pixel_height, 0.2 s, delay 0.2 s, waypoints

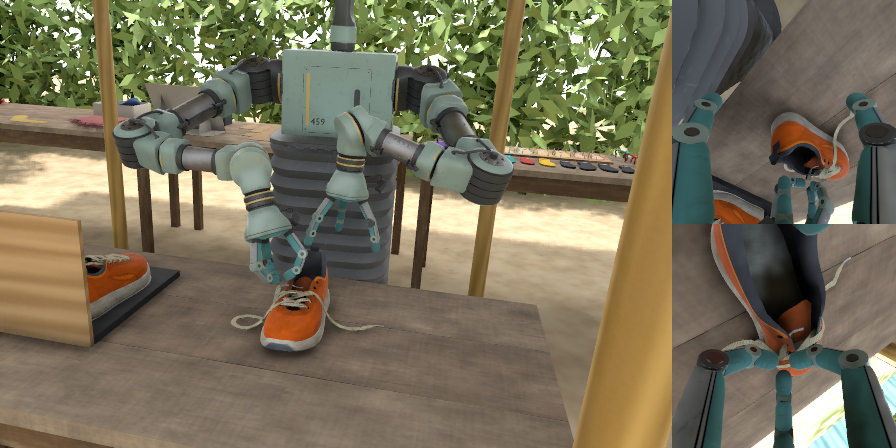R -87 453 981, 30 90 -32, 36 -41 -83, 15, tips 0 -15 132, 13 8 132, -13 7 132. L 30 406 1123, -7 100 -4, 88 4 -46, 142, tips 0 83 146, 71 -41 147, -71 -41 147. Base. Camera 535, 1 32 95, 100 -5 0

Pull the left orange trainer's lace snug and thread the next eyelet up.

R277272100500500500501t500499500i500500500m500500500 L340236128t500500500i500500500m499500500 B500500500
